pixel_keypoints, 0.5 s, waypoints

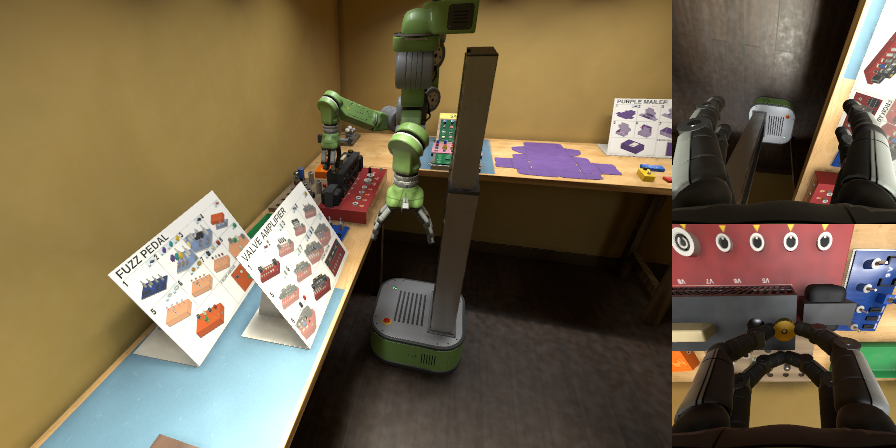R -18 -225 1419, 2 85 52, -29 51 -81, 17, tips 17 -16 146, 18 17 146, -18 5 142, -18 -4 142. L 179 27 947, 4 86 51, -98 -6 18, 126, tips 18 74 147, 18 -74 147, -18 -74 147, -18 74 147. Base. Camera 722, -4 -86 -51

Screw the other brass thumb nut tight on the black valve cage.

R494371501497413497493416507t502527486i499461478m500475485r500525485 L568454500 B500500500
